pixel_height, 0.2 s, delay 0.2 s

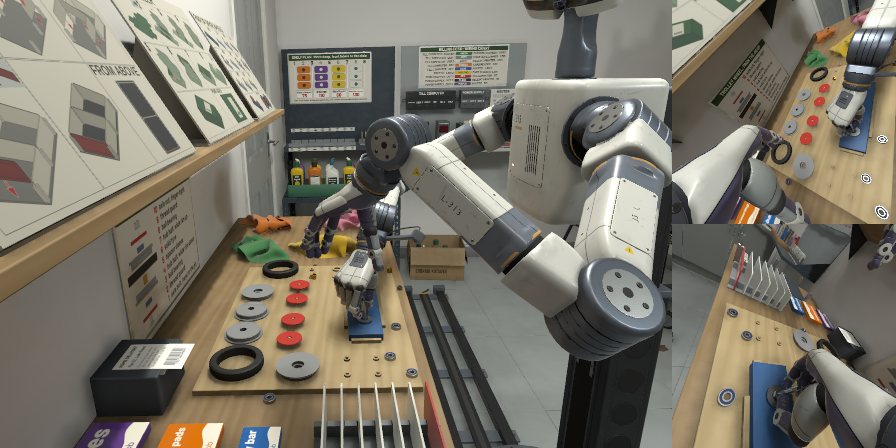R 41 484 902, -3 100 -6, -51 -7 -86, 0, tips 17 35 106, 19 52 108, 7 45 63, -11 43 56, -22 42 51. L 14 279 727, 0 100 0, 76 0 -65, 96, tips 15 12 123, 21 -106 124, 4 -106 125, -13 -107 122, -28 -104 102. Base. Camera 522, -1 29 96, 100 2 0

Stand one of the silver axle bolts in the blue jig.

R361317036500502500500t501506497i501493496r500500500l500500500 L348255243 B500500500
